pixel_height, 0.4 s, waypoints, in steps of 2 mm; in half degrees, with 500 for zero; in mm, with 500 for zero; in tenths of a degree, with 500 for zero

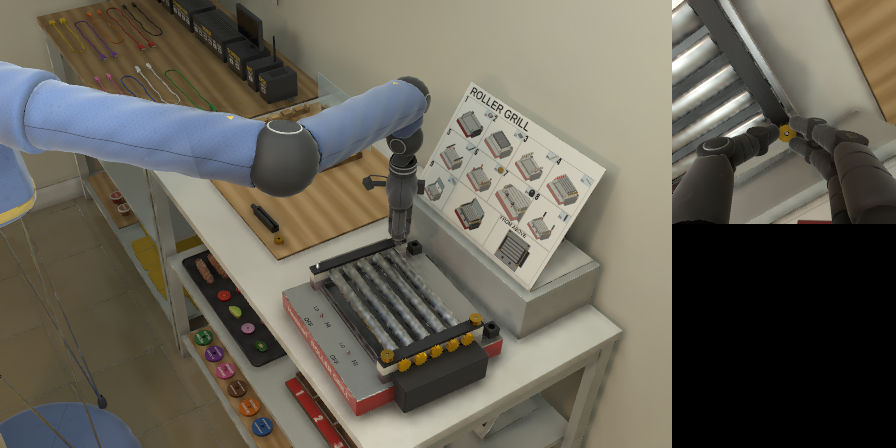R 145 1143 1374, 1 100 3, 12 -3 99, 11, tips 0 -17 176, 15 16 177, -15 18 178. Base. Camera 2160, 0 63 78, 100 0 0

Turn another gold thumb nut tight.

R397231509500580501489t500518492i500488495m500486494
